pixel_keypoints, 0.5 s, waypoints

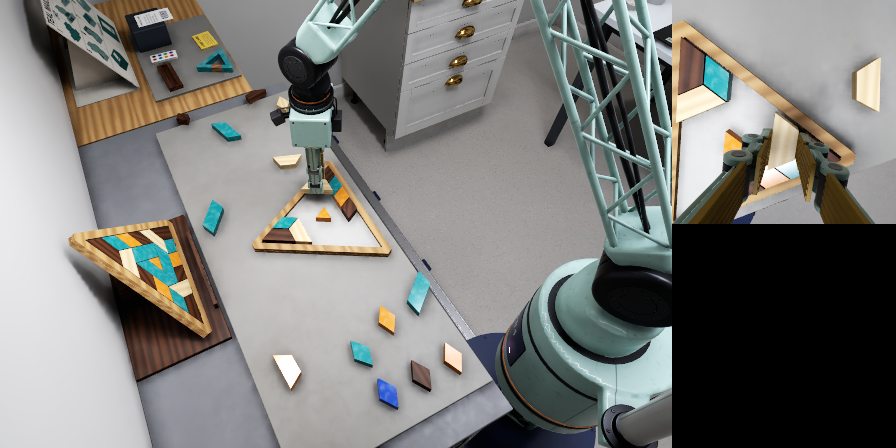R -46 -109 1117, 1 58 81, 6 -81 58, 32. Base. Camera 926, -1 -58 -81

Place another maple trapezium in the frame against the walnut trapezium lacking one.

R477381505478444507480425502 B500500500
